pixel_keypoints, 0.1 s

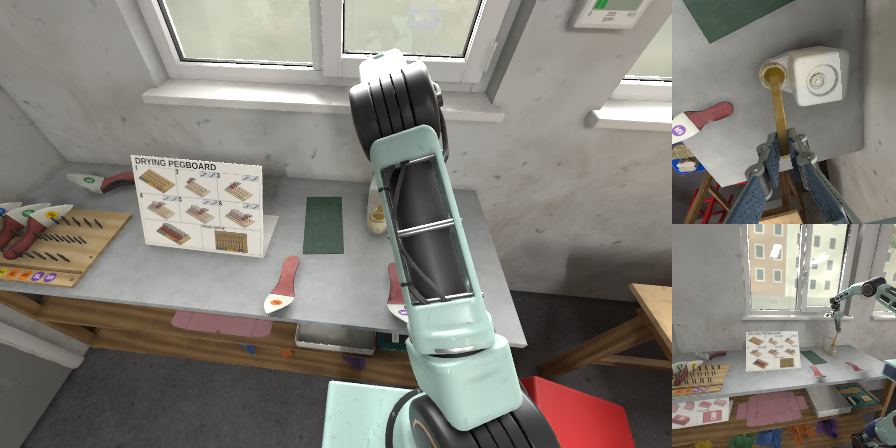R 182 -151 803, 29 65 70, 13 -75 65, 13. Base. Head 6 49. Camera 764, 0 -66 -75

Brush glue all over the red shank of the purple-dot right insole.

R554367499561424501561416494 B500500500 E499500
